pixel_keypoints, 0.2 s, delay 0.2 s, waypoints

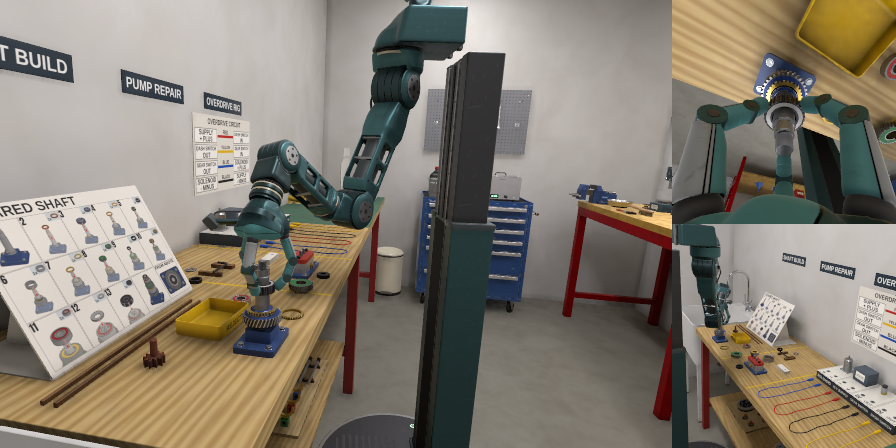R -139 112 758, -4 98 19, 26 -18 95, 41, tips 0 -28 152, 25 15 152, -25 15 152. Base. Camera 381, 4 -98 -19

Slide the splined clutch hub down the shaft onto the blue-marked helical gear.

R426518508421616517431602499t500522490i474485486m527484485 B500500500
